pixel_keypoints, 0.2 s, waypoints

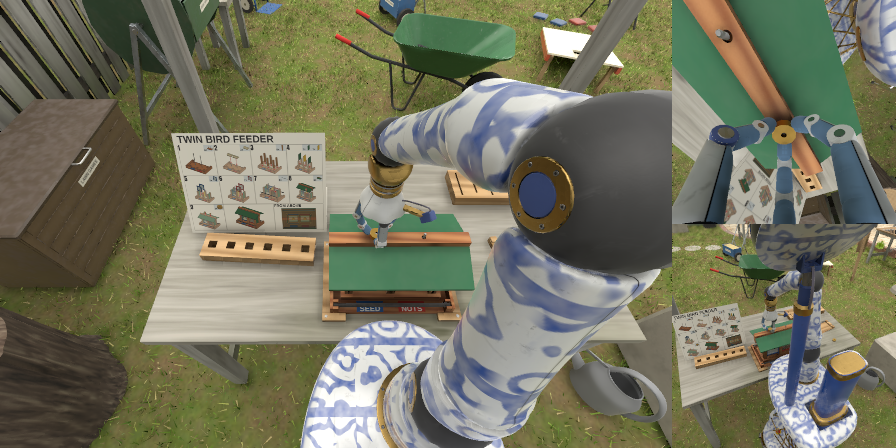R 90 19 675, 0 58 81, -85 43 -31, 21, tips 0 -19 147, 17 8 147, -16 10 147. Base. Head 0 54. Camera 1593, 0 -59 -81

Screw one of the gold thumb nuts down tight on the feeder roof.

R545459499545510490533512508t500514493i482492491m517489490 B500500500 E500500
